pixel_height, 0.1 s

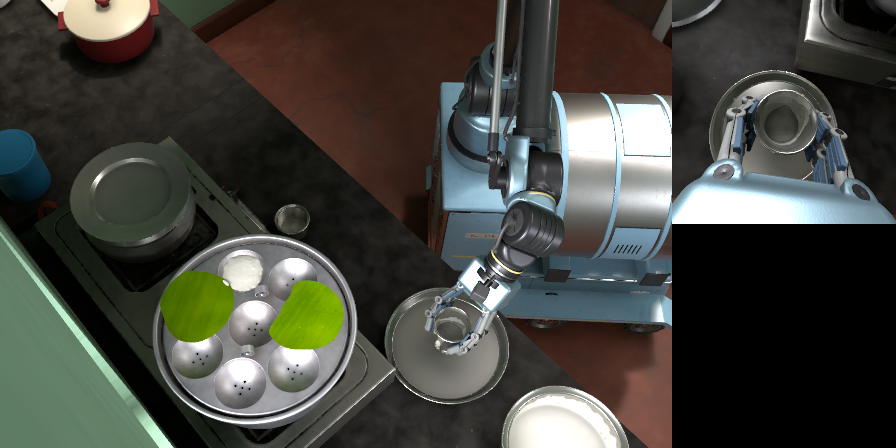R 180 1241 510, -49 77 -40, -63 0 78, 58. Camera 1317, -2 86 51, 100 2 0

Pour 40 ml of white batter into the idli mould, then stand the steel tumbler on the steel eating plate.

R446336057500499500462
